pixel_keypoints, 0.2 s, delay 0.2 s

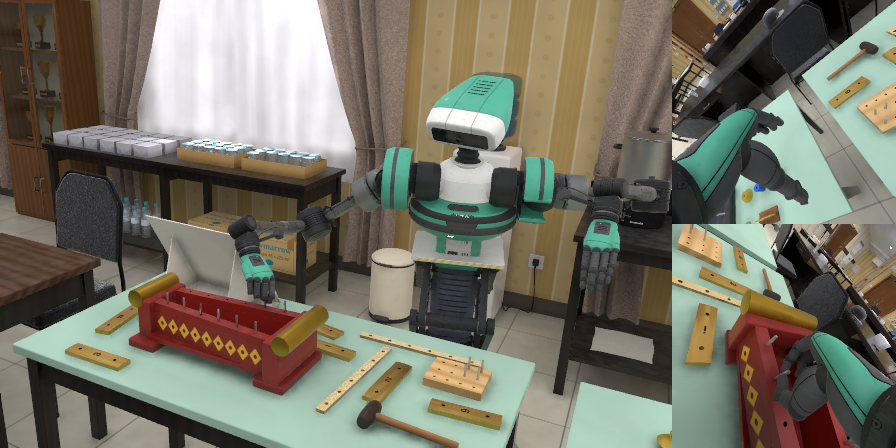R -193 216 1673, 0 98 20, 50 17 -85, 0, tips 18 36 106, 20 53 108, 7 45 65, -10 43 57, -22 41 52. L 601 125 1477, -3 95 31, 43 -26 86, 96, tips 15 12 123, 21 -106 124, 4 -106 125, -13 -107 122, -28 -104 102. Base. Camera 867, 4 -95 -30

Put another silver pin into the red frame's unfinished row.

R427555501t500504498i500496498m500500500r500500500l500500500 B500500500
